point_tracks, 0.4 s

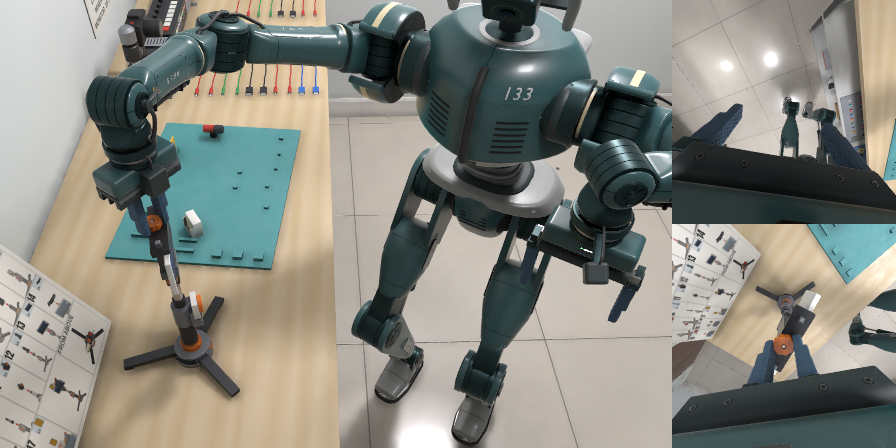R -274 -5 948, 0 71 70, 59 -56 57, 25. L 313 91 851, 0 70 71, -85 -38 37, 110. Base. Camera 1025, 0 -70 -71
0: (133.1, 156.2, 0.864)
1: (139.6, 228.2, 0.935)
2: (162.6, 211.2, 0.961)
10: (595.0, 229.0, 0.766)
11: (522.5, 271.7, 0.875)
12: (618.3, 312.1, 0.827)
base: (0.000, 0.000, 0.000)

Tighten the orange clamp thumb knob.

0: (133.4, 157.2, 0.866)
1: (135.8, 231.8, 0.933)
2: (165.6, 209.5, 0.967)
10: (594.6, 229.4, 0.766)
11: (522.2, 272.0, 0.876)
12: (618.0, 312.3, 0.827)
